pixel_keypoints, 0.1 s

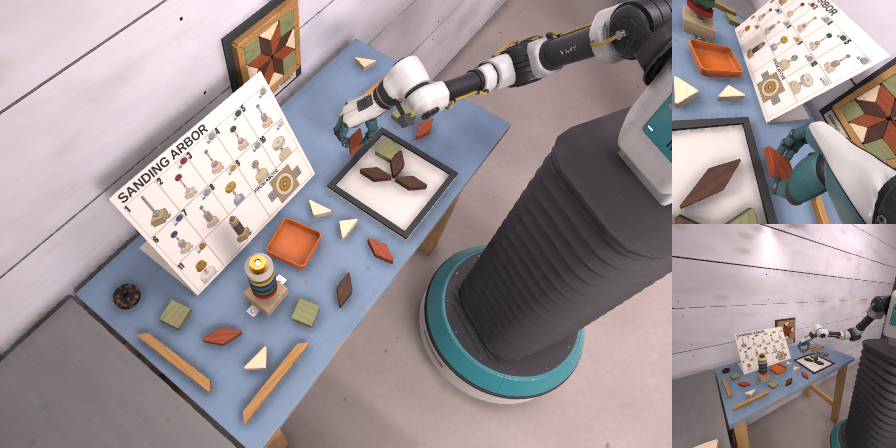R 51 -210 1230, -3 47 88, -99 7 -8, 32, tips 15 24 125, 24 71 125, 6 71 125, -10 41 59, -22 41 54. Base. Camera 1051, 3 -48 -88

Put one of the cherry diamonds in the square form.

R530328498533376498519380497t500505499i500498500m500498499r500500500l500500500 B500500500
